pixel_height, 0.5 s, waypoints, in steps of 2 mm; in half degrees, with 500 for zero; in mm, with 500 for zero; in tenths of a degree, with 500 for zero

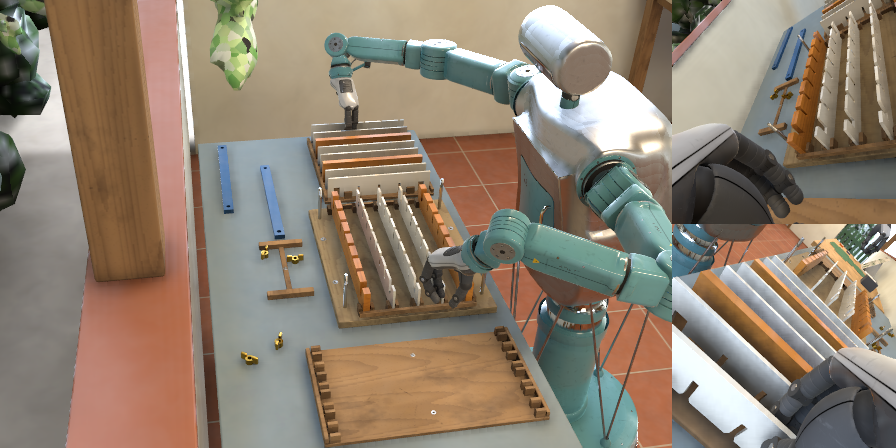R 56 1083 2055, 0 100 0, 17 0 -99, 0, tips 15 39 124, 24 53 125, 6 54 125. L 219 965 1181, -1 100 1, 77 1 -64, 16, tips 15 -31 124, 23 -62 126, 6 -62 126. Base. Camera 1933, 1 56 83, 100 -2 0

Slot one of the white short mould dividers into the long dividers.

R349105462t502519493i498490496m499492496 L445297484499501500501t500500500i500500500
